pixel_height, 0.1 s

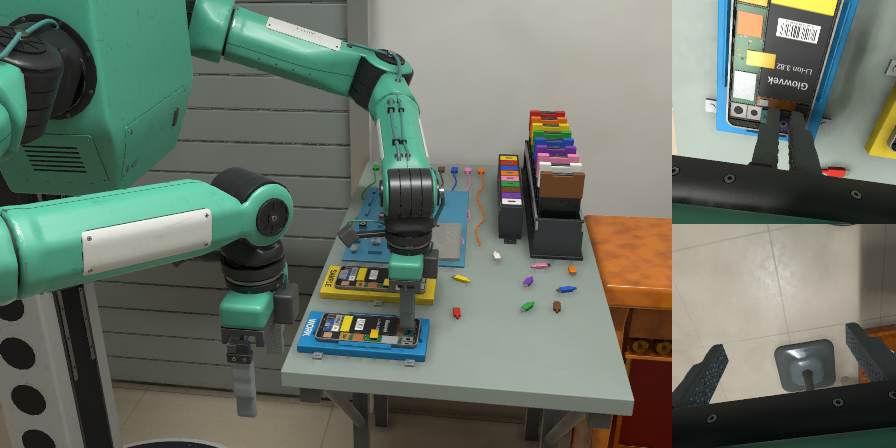R -100 518 732, 0 100 0, 18 0 98, 110. L 93 629 1028, 0 100 0, 17 0 98, 9. Base. Camera 666, -1 41 91, 100 3 0

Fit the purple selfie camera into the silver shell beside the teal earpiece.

R261372149 L407317035500500500498
